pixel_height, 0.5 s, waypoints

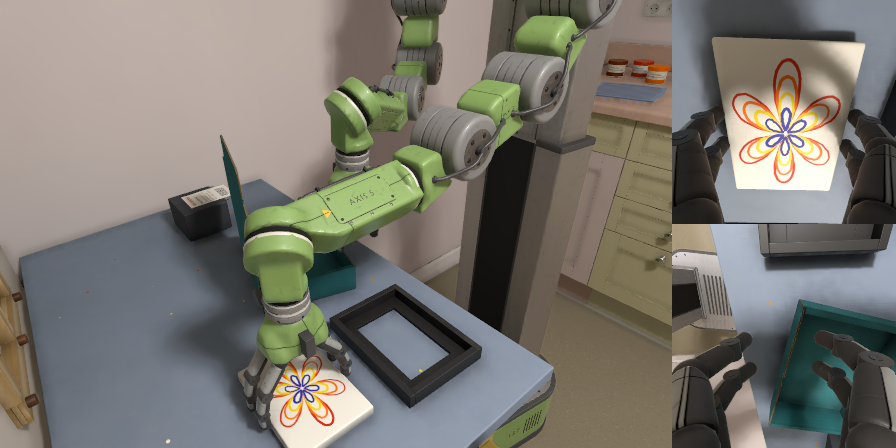R 6 445 718, -4 100 6, -82 0 -57, 64, tips 18 -40 147, 18 40 147, -18 40 147, -18 -40 147. L -83 524 425, 0 100 0, 80 0 60, 125, tips 18 73 146, 18 -68 147, -18 -68 147, -18 71 146. Base. Camera 544, -3 51 86, 100 6 0

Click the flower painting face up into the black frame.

R351233099500500500501t500500500i500500500m500500500r500500500 L297377038500500500483t500489504i500523504m500524505r500473505 B500500500
